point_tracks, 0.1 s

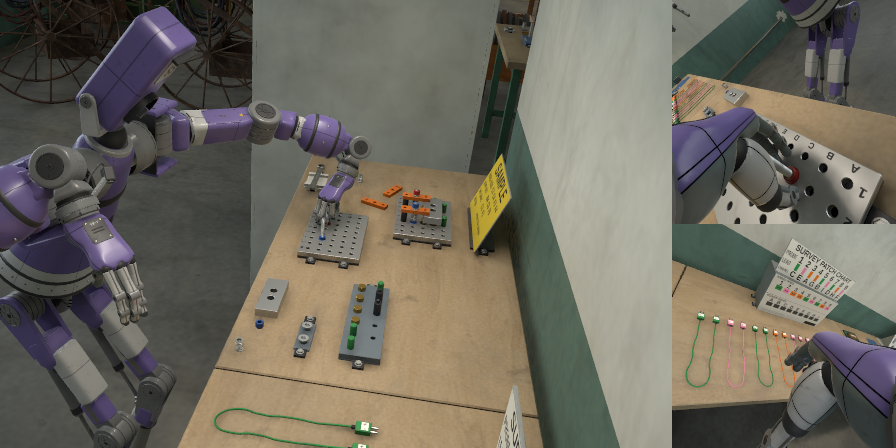R -351 115 1059, -7 87 48, 76 36 -55, 96, tips 15 -12 123, 21 106 124, 4 106 125, -13 107 122. L -24 -16 1925, -7 87 48, 58 -36 73, 34, tips 14 -23 124, 24 -75 125, 6 -69 125, -10 -40 66. Base. Camera 954, 7 -87 -48
0: (109.6, 230.0, 1.001)
1: (96.8, 280.0, 1.091)
2: (138.3, 310.3, 1.028)
3: (0.015, -0.012, 0.123)
4: (0.021, 0.106, 0.124)
5: (0.004, 0.106, 0.125)
6: (-0.013, 0.107, 0.122)
10: (329.6, 180.3, 1.867)
11: (332.3, 214.3, 1.944)
12: (321.3, 220.8, 1.905)
13: (0.014, -0.023, 0.124)
14: (0.024, -0.075, 0.125)
15: (0.006, -0.069, 0.125)
16: (-0.010, -0.040, 0.066)
base: (0.000, 0.000, 0.000)

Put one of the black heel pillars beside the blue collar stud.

0: (109.4, 230.0, 1.001)
1: (96.6, 280.0, 1.091)
2: (138.1, 310.3, 1.028)
10: (329.5, 177.7, 1.862)
11: (331.6, 211.8, 1.939)
12: (321.8, 218.2, 1.900)
13: (0.015, -0.024, 0.124)
14: (0.024, -0.072, 0.125)
16: (-0.010, -0.041, 0.065)
